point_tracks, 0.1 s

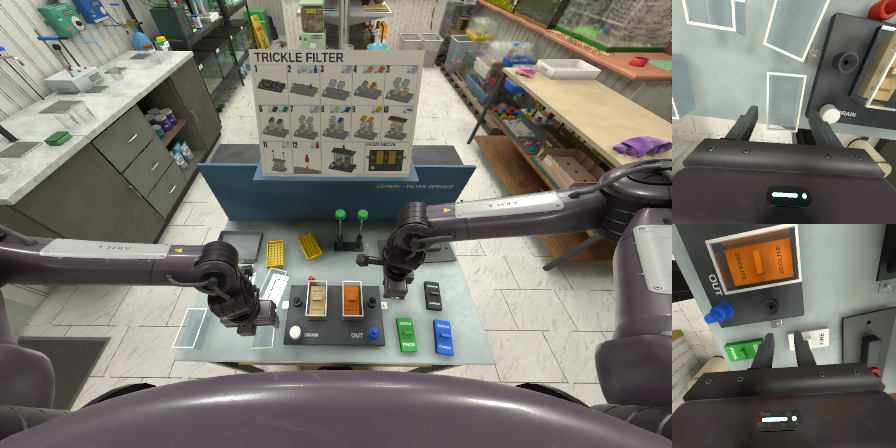R 147 186 646, -1 61 79, 8 -79 61, 28. L -201 268 599, 0 62 79, 100 -4 3, 74. Base. Head 0 52. Camera 727, 0 -61 -79
0: (395.3, 269.1, 0.550)
1: (386.6, 295.8, 0.631)
2: (385.6, 279.8, 0.660)
10: (245.5, 309.4, 0.505)
11: (277.3, 322.4, 0.601)
12: (242.0, 324.3, 0.598)
base: (0.000, 0.000, 0.000)
head: (0.000, 0.909)

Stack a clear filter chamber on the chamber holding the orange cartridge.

0: (416.8, 267.8, 0.554)
1: (405.5, 294.6, 0.634)
2: (404.0, 278.7, 0.663)
10: (245.7, 309.3, 0.505)
11: (277.5, 322.3, 0.601)
12: (242.2, 324.2, 0.598)
head: (-0.002, 0.909)
